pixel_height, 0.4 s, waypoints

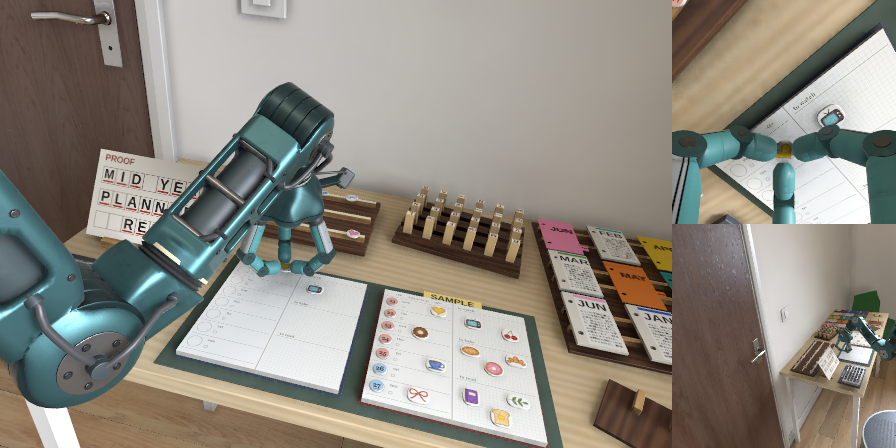R -39 383 508, 0 100 0, 13 0 -99, 16, tips 0 -16 136, 15 8 135, -14 8 136. Base. Camera 410, 4 51 86, 100 -8 0

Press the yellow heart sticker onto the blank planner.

R284275015499503499485t500503498i496498498m506496495 B500500500
